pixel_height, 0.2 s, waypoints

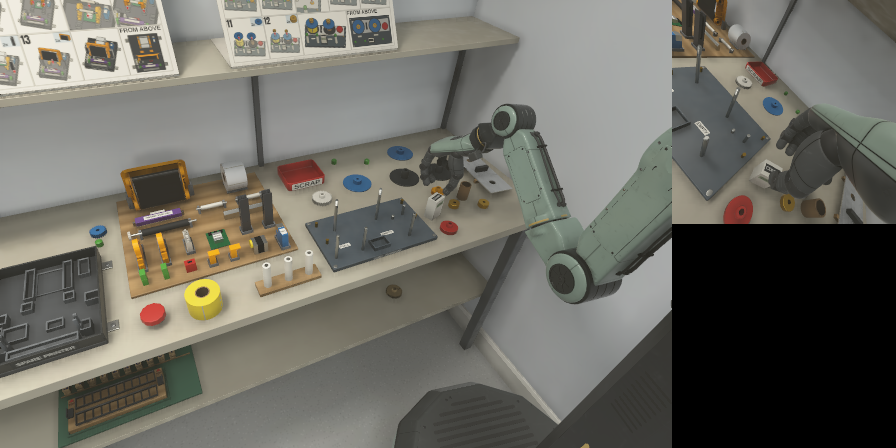R 308 634 887, 0 100 0, -66 0 75, 38, tips 20 27 148, 31 84 150, 8 84 150, -13 49 80. Base. Camera 747, 4 67 75, 100 -6 0

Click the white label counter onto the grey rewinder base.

R438186101500499500502t500500500i499501500m501502500r500501500
